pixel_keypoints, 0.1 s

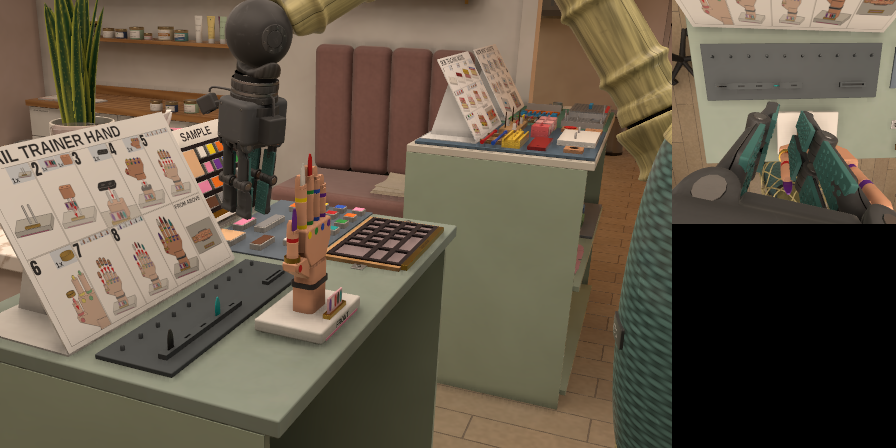R -126 -35 1028, -12 92 38, 65 -22 73, 23. Camera 481, 2 -95 -30

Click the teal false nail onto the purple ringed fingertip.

R403376513386496523417491512
